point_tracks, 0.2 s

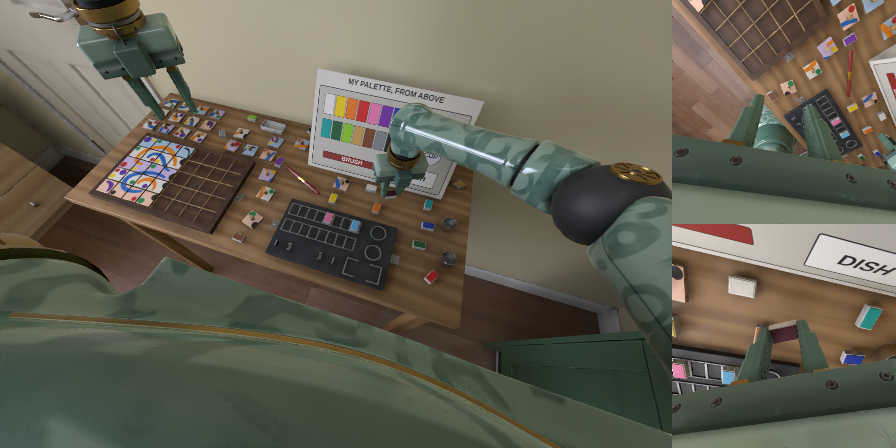R 144 -85 643, 1 46 89, 99 -11 4, 29. L -284 -205 433, 0 48 88, 93 -33 18, 44. Base. Camera 584, 0 -47 -88
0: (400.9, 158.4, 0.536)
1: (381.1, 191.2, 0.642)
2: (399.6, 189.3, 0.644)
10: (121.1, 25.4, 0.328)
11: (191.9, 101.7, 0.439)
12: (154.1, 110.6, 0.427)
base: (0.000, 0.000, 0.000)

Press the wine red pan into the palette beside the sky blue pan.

0: (388.9, 170.2, 0.518)
1: (376.6, 202.6, 0.623)
2: (383.5, 199.8, 0.626)
10: (120.9, 25.4, 0.327)
11: (191.8, 101.7, 0.439)
12: (154.0, 110.6, 0.427)
